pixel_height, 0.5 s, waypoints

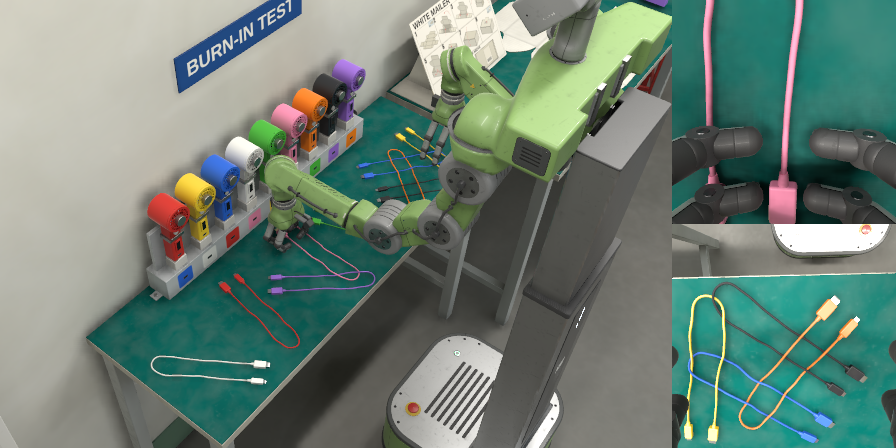R 325 1344 1558, 0 100 0, -61 0 -79, 126, tips 18 -74 147, 18 74 147, -18 74 147, -18 -74 147. L -79 1532 1374, 6 100 5, -66 8 -75, 25, tips 18 21 130, 18 -20 130, -18 -20 130, -18 20 130. Base. Camera 1531, 2 73 68, 100 -3 0

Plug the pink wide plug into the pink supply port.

R443143187 L288240000500500500481t500492497i500512495m500512495r500488496
